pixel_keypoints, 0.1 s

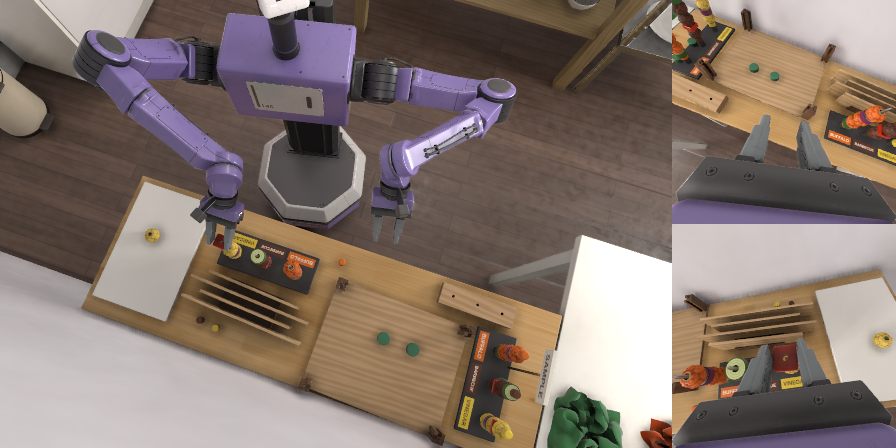R -296 44 1101, -21 78 58, -95 -32 8, 37. L 124 30 1075, -8 82 57, -99 -12 3, 39. Base. Camera 1303, 0 -23 -97

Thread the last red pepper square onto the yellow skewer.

R387468505393529505375520504 L556455500 B500500500
